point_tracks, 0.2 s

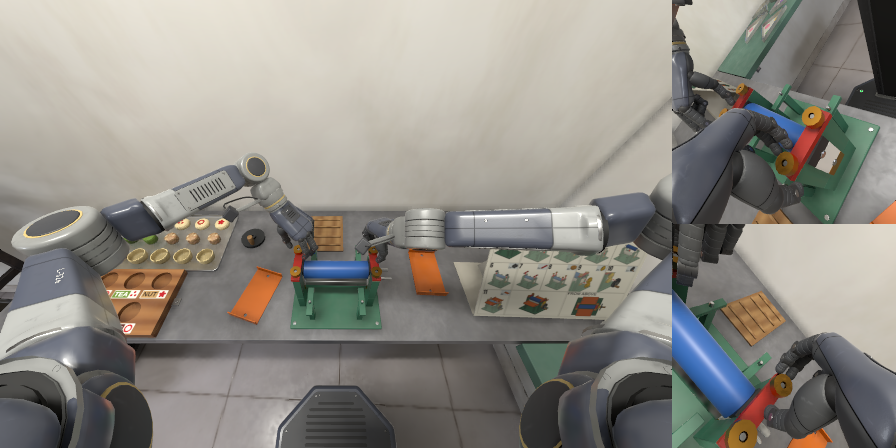R 105 73 611, 1 67 74, -32 -70 64, 40, tips 16 19 124, 24 74 125, 6 74 125, -10 40 63, -22 40 58. L -105 69 615, 0 66 75, -86 -39 34, 41, tips 15 -19 124, 24 -74 125, 6 -74 125, -10 -41 66, -22 -40 59. Base. Head 0 48. Camera 1522, 0 -67 -75
0: (379.6, 219.9, 0.522)
1: (378.4, 258.5, 0.592)
2: (369.0, 241.5, 0.630)
3: (0.016, 0.019, 0.124)
4: (0.024, 0.074, 0.125)
5: (0.006, 0.074, 0.125)
6: (-0.010, 0.040, 0.063)
7: (-0.022, 0.040, 0.058)
10: (290.6, 218.6, 0.525)
11: (288.3, 243.5, 0.625)
12: (305.9, 253.0, 0.605)
13: (0.015, -0.019, 0.124)
14: (0.024, -0.074, 0.125)
15: (0.006, -0.074, 0.125)
16: (-0.010, -0.041, 0.066)
17: (-0.022, -0.040, 0.059)
base: (0.000, 0.000, 0.000)
head: (0.002, 0.839)

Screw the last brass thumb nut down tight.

0: (380.1, 219.5, 0.523)
1: (381.0, 257.0, 0.596)
2: (366.6, 242.1, 0.629)
3: (0.015, 0.019, 0.124)
4: (0.024, 0.075, 0.125)
6: (-0.010, 0.040, 0.065)
7: (-0.022, 0.039, 0.059)
10: (290.5, 218.7, 0.524)
11: (286.8, 245.8, 0.620)
12: (307.3, 250.9, 0.609)
13: (0.015, -0.018, 0.124)
17: (-0.021, -0.039, 0.060)
